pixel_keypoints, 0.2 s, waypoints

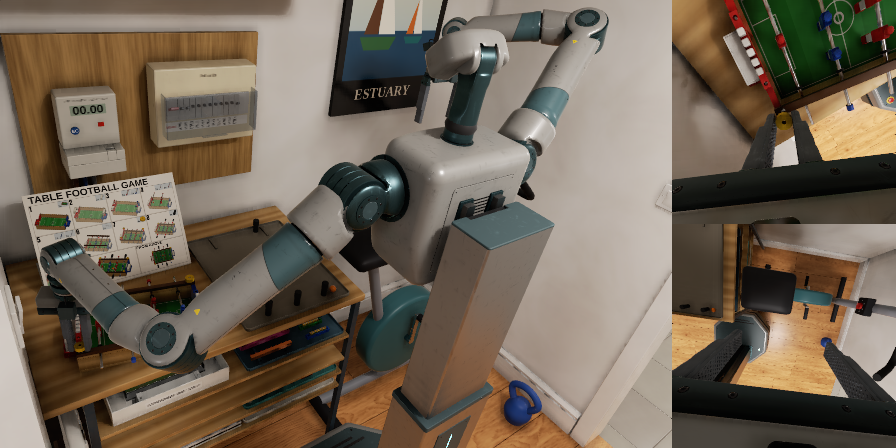R 311 -340 1596, -14 84 53, 81 -21 54, 128. L -609 287 1203, -14 83 53, 98 2 21, 24. Base. Camera 1903, 14 -83 -53

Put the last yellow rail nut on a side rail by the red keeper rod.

R606282500580342500613335500 L240619508251675506242674510 B500500500
